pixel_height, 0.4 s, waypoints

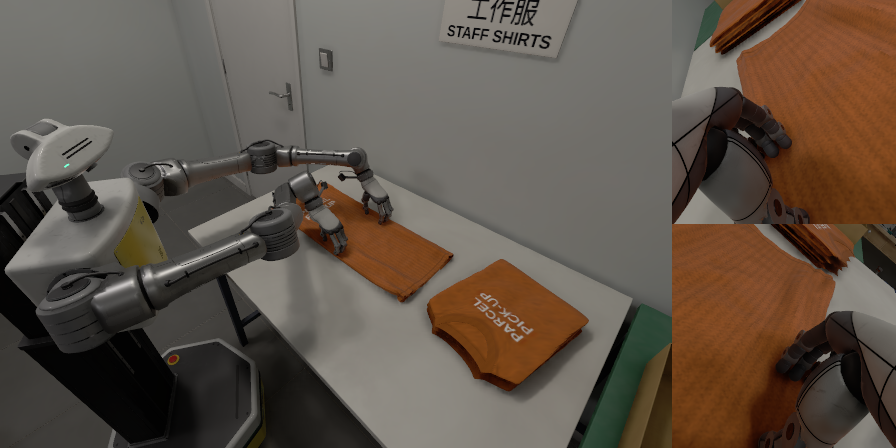R -23 773 853, 3 100 2, 70 -1 -72, 61, tips 12 12 134, 25 89 136, 7 90 135, -12 90 131. L 133 773 1003, 1 100 -1, -70 1 72, 62, tips 12 -12 134, 25 -90 135, 7 -90 135, -11 -90 132. Base. Camera 792, -1 63 78, 100 2 0

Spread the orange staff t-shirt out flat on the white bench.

R332242016500500500490t501505500i500495499m500495500r500494500 L372215015500500500490t501495500i500505500m500505500r500505500 B500500500
